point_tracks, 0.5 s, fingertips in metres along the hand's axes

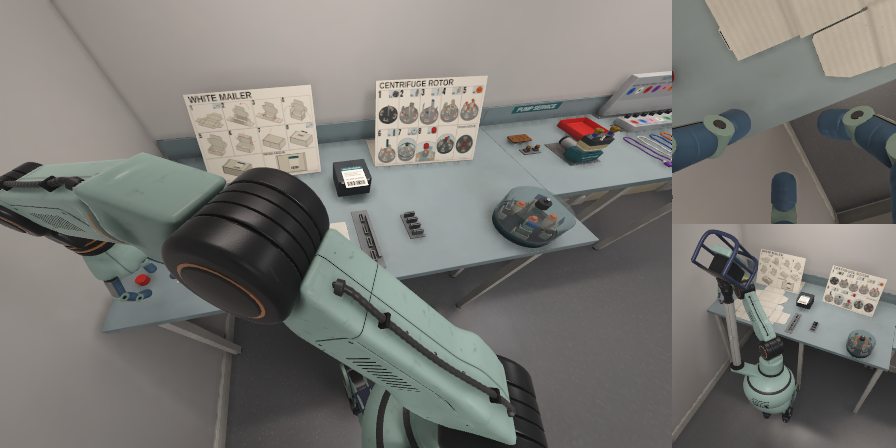R -397 119 495, -1 60 80, 72 56 -41, 49, tips 0 -33 146, 28 16 146, -28 16 147. Base. Head -17 53. Camera 1477, 0 -60 -80
0: (112.5, 249.4, 0.399)
1: (149.4, 267.0, 0.509)
2: (161.6, 287.4, 0.480)
3 thumb: (0.000, -0.033, 0.146)
4 index: (0.028, 0.016, 0.146)
5 middle: (-0.028, 0.016, 0.147)
base: (0.000, 0.000, 0.000)
head: (-0.297, 0.927)

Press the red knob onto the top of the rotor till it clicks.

0: (112.5, 249.5, 0.399)
1: (149.3, 267.0, 0.509)
2: (161.6, 287.6, 0.480)
3 thumb: (0.000, -0.032, 0.146)
5 middle: (-0.029, 0.016, 0.147)
base: (0.033, 0.047, 0.000)
